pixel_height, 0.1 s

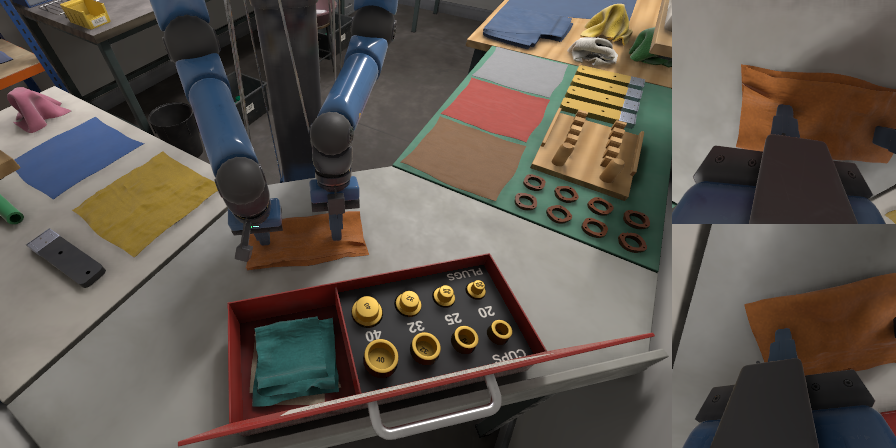R -164 608 469, -3 97 24, 99 0 11, 0. L -10 608 480, 2 97 -24, -99 0 -10, 0. Base. Camera 625, -1 77 64, 100 2 0

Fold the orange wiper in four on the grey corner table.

R264232016500509500500 L336232016500509500500 B500500500
